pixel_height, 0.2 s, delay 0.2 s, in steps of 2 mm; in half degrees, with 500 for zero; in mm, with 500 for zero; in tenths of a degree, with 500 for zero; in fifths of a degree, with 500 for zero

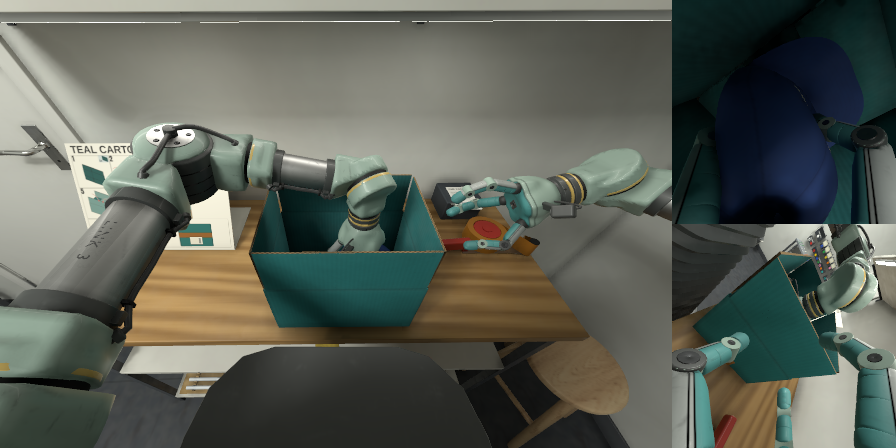R 240 321 337, -93 38 -1, -20 -46 87, 88, tips 0 -52 146, 45 26 146, -45 26 146. L 52 473 335, 0 100 0, -100 0 4, 52, tips 0 40 146, 27 -16 146, -26 -16 147. Base. Head 0 45. Camera 1366, 0 71 71, 100 0 0

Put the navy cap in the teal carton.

R460217523500500500501t500500500i500500500m500500500 L357265445500500500569t500528499i533481499m465481499 B500500500 E499500
